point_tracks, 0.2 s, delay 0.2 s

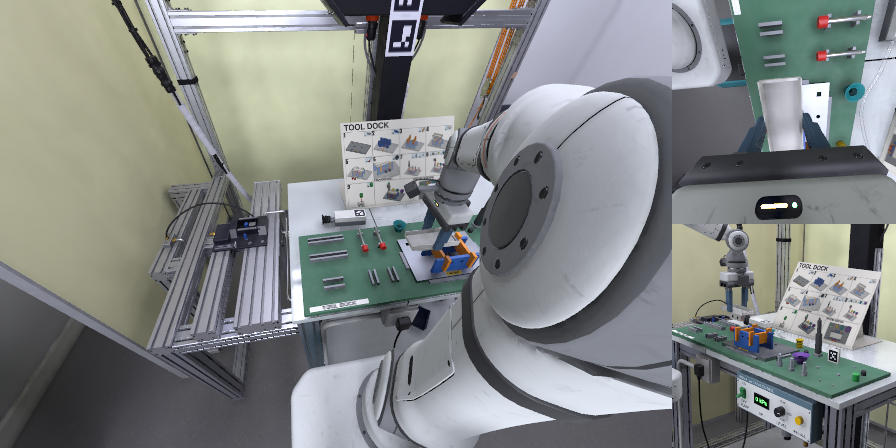R 237 30 566, 0 72 70, -16 -69 71, 51. Camera 562, 0 -72 -69
0: (448.4, 196.2, 0.483)
1: (438.4, 246.2, 0.541)
2: (425.2, 225.3, 0.591)

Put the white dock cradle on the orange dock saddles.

0: (480.2, 192.6, 0.498)
1: (466.4, 240.1, 0.560)
2: (453.2, 223.0, 0.603)
